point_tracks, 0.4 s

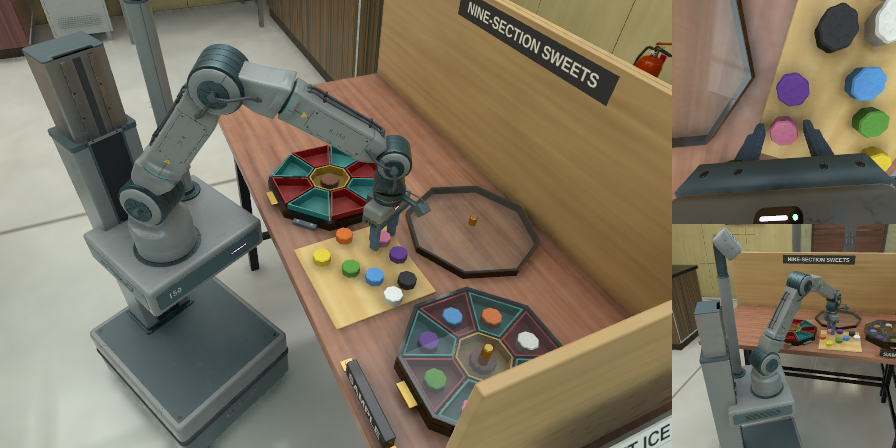R 107 31 1085, -2 72 69, -65 52 -56, 54. Base. Camera 790, 3 -72 -69
0: (387.1, 196.6, 1.002)
1: (391.4, 228.1, 1.106)
2: (372.1, 245.3, 1.064)
base: (0.000, 0.000, 0.000)

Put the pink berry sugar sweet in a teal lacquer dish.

0: (387.2, 196.6, 1.002)
1: (389.5, 229.9, 1.101)
2: (374.3, 243.4, 1.069)
